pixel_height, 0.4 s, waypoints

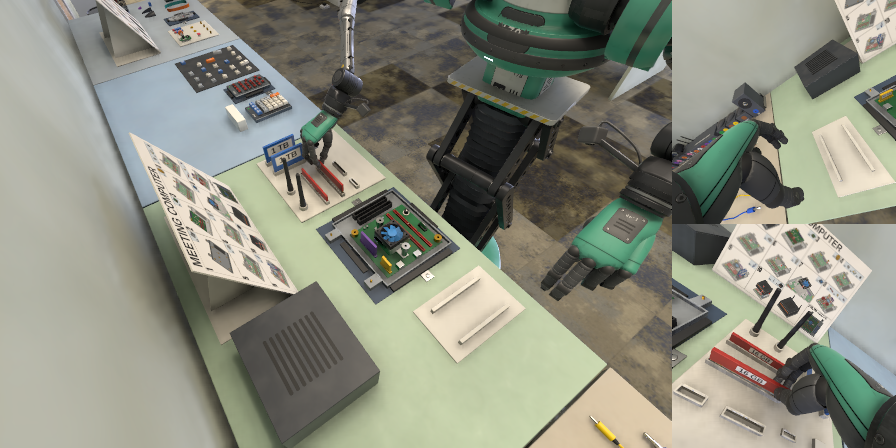R -81 662 742, -4 99 -11, -84 -9 -54, 0, tips 15 39 124, 24 53 125, 6 54 125, -9 40 58, -21 40 53. L 337 491 274, -1 100 0, 73 0 68, 68, tips 16 -5 125, 23 -88 126, 6 -89 126, -10 -40 66, -21 -39 59. Base. Camera 703, -4 79 61, 100 5 0

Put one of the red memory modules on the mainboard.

R325149103t507543473i493478488m499481488r499502498l500501498 L565270212500500500499t500500500i500500500m500500500r500500500l500500499 B500500500
